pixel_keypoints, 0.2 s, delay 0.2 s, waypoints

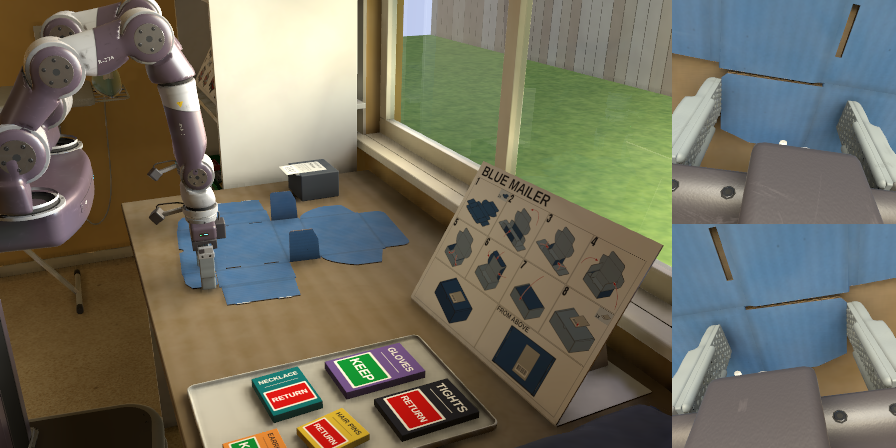R -273 99 1424, 0 91 42, 26 40 -88, 94. L -349 -12 1687, 3 93 37, 26 35 -90, 94. Base. Camera 667, -1 -92 -39

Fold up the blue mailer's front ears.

R364469499367528499372564503 L355408488362489487359469485 B500500500
